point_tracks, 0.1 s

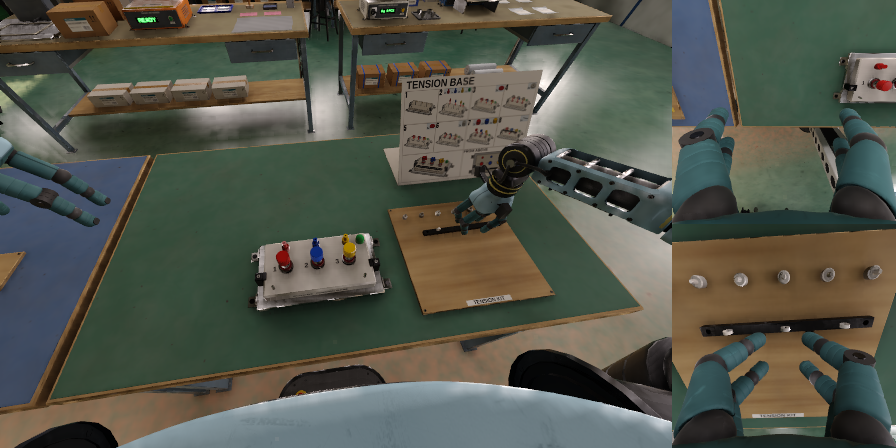R 357 0 636, 0 58 81, 99 -8 6, 36, tips 18 -26 131, 19 26 131, -19 26 131, -19 -26 131. L -401 -15 328, 0 58 81, 99 -11 8, 112, tips 19 66 131, 19 -66 131, -19 -66 131, -19 66 131. Base. Camera 570, 0 -58 -81
0: (495.9, 191.6, 0.538)
1: (460.7, 223.8, 0.634)
2: (481.3, 222.1, 0.638)
3: (0.018, -0.026, 0.131)
4: (0.019, 0.026, 0.131)
5: (-0.019, 0.026, 0.131)
6: (-0.019, -0.026, 0.131)
10: (-86.1, 133.9, 0.231)
11: (91.1, 206.9, 0.333)
12: (-14.4, 217.0, 0.323)
13: (0.019, 0.066, 0.131)
14: (0.019, -0.066, 0.131)
15: (-0.019, -0.066, 0.131)
16: (-0.019, 0.066, 0.131)
base: (0.000, 0.000, 0.000)

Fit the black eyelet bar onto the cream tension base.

0: (496.6, 192.8, 0.544)
1: (462.1, 225.2, 0.639)
2: (482.0, 222.5, 0.643)
10: (-86.2, 134.2, 0.231)
11: (91.0, 207.2, 0.333)
12: (-14.5, 217.2, 0.323)
